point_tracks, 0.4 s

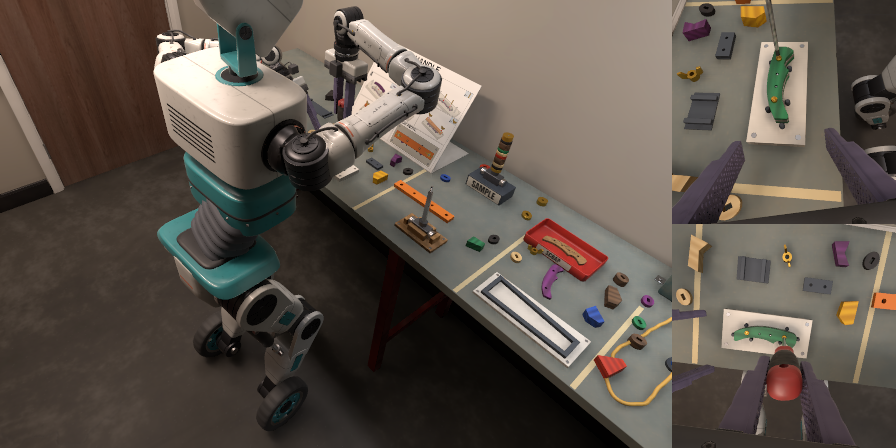R 19 -326 1318, -5 72 69, 63 56 -54, 33. L -95 -301 1480, 40 86 32, -63 52 -58, 90. Base. Camera 889, 5 -72 -70
0: (344.3, 72.0, 1.235)
1: (336.0, 107.2, 1.332)
2: (347.4, 115.0, 1.304)
10: (289.9, 96.5, 1.441)
11: (294.4, 138.0, 1.448)
12: (316.9, 124.6, 1.512)
base: (0.000, 0.000, 0.000)

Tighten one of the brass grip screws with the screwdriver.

0: (344.4, 72.0, 1.234)
1: (338.4, 110.8, 1.317)
2: (345.3, 111.5, 1.316)
